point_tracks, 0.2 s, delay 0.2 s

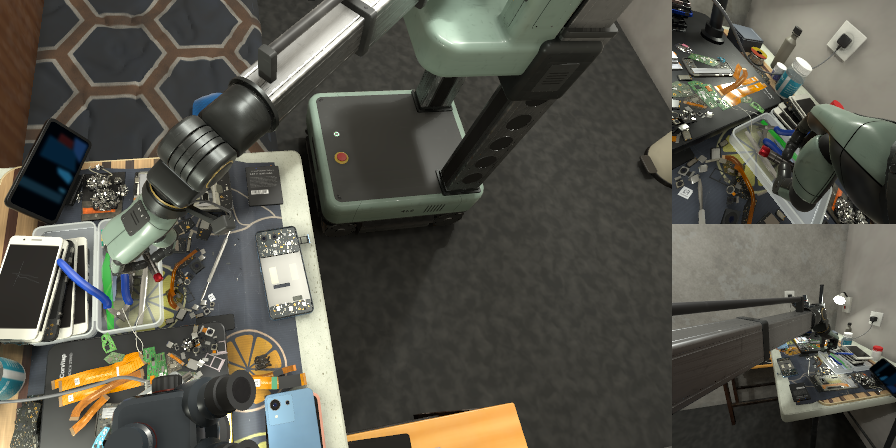R -287 59 668, -17 42 89, -83 42 -36, 0, tips 18 36 106, 19 56 108, 6 45 64, -10 43 56. Camera 725, 14 -42 -90
0: (128.6, 229.4, 0.561)
1: (155.0, 258.3, 0.672)
2: (142.2, 264.2, 0.665)
3: (0.018, 0.036, 0.106)
4: (0.019, 0.056, 0.108)
5: (0.006, 0.045, 0.064)
6: (-0.010, 0.043, 0.056)

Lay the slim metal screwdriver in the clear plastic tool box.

0: (100.4, 221.4, 0.588)
1: (128.6, 252.6, 0.696)
2: (114.9, 255.5, 0.690)
3: (0.018, 0.040, 0.104)
4: (0.020, 0.051, 0.105)
5: (0.006, 0.045, 0.063)
